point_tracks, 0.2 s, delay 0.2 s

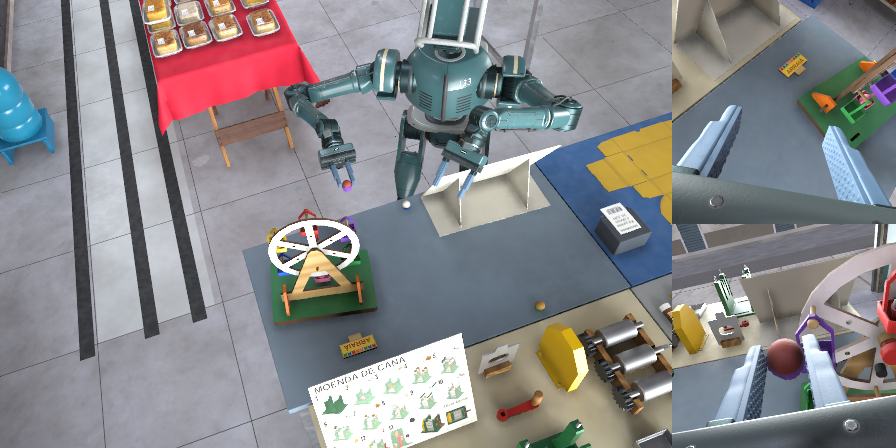R 30 -128 1709, 28 85 -45, -96 25 -13, 31. L 312 -99 1564, -41 88 23, -77 -47 44, 68. Base. Camera 1631, -9 -60 -79
0: (333.9, 149.4, 1.763)
1: (353.0, 178.6, 1.712)
2: (336.9, 182.6, 1.706)
10: (467.6, 147.5, 1.537)
11: (434.2, 180.3, 1.584)
12: (461.3, 194.2, 1.545)
base: (0.000, 0.000, 0.000)

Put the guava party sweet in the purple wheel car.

0: (338.8, 174.0, 1.794)
1: (352.6, 202.3, 1.725)
2: (336.8, 204.8, 1.724)
10: (467.5, 147.6, 1.537)
11: (434.1, 180.4, 1.584)
12: (461.2, 194.3, 1.545)
